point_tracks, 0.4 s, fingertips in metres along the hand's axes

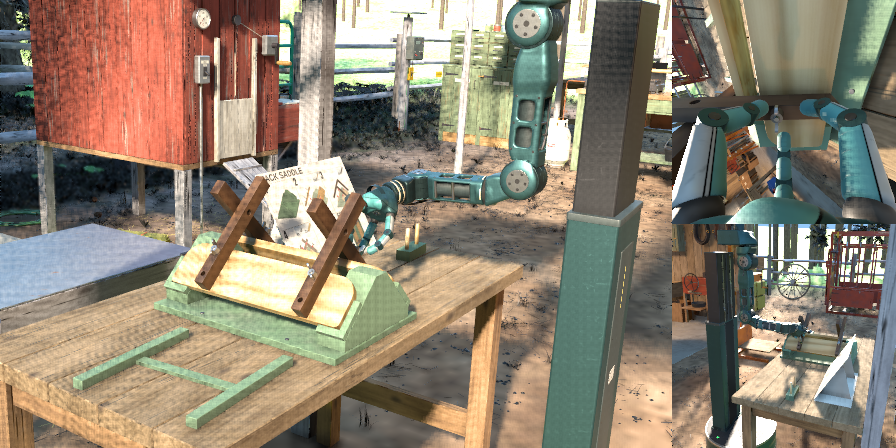R 56 51 1831, -42 81 -40, 76 56 33, 45, tips 0 -30 152, 27 15 153, -27 16 153. Base. Camera 641, 4 -97 -25
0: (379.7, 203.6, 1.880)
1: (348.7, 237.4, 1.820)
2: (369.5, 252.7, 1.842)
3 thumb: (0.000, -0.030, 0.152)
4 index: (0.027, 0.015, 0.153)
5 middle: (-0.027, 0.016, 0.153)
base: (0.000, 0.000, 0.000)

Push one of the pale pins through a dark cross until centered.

0: (383.5, 189.7, 1.910)
1: (358.9, 228.3, 1.859)
2: (374.5, 238.3, 1.882)
3 thumb: (0.000, -0.025, 0.152)
4 index: (0.022, 0.012, 0.153)
5 middle: (-0.022, 0.013, 0.153)
